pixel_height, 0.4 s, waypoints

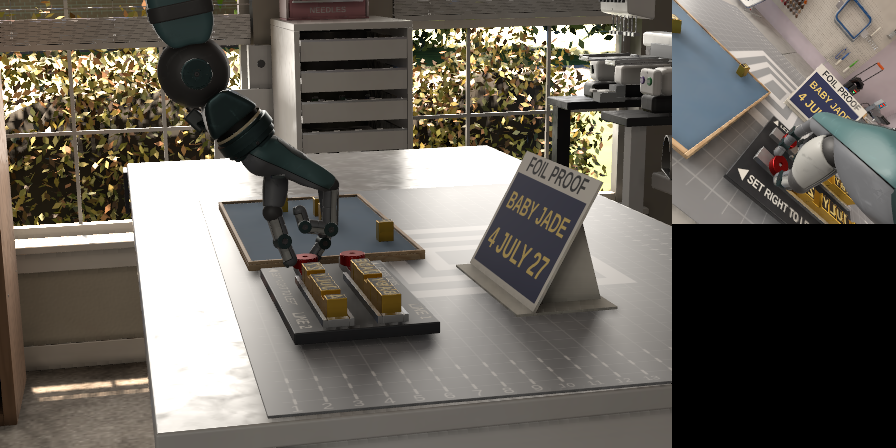R -43 303 1220, 0 100 0, 98 0 20, 7, tips 5 31 124, 23 63 125, 7 44 70. Base. Camera 348, 0 22 98, 100 2 0

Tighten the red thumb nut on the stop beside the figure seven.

R303251047500501500510t507494500i497508500m500500499 B500500500
